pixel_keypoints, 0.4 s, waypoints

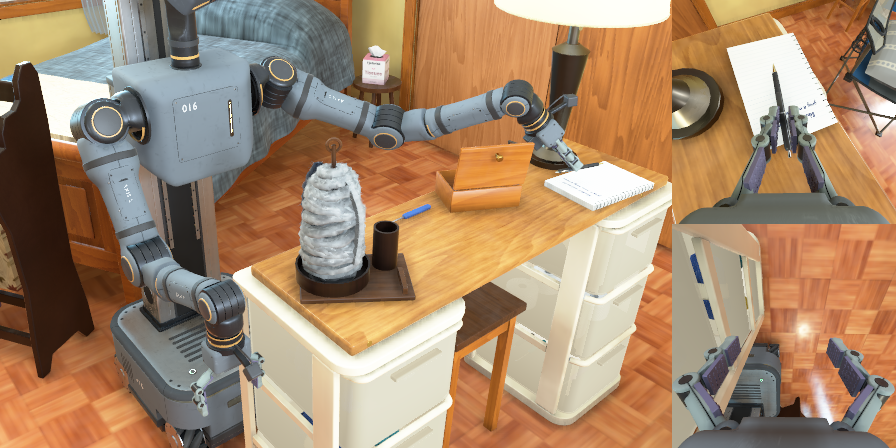R -201 332 1302, -1 86 51, -78 31 -55, 106. L 561 -147 1620, 69 58 43, 21 42 -89, 12. Camera 1462, 1 -86 -51

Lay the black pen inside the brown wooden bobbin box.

R390683498422734498366778498 L672353487702403493698399486
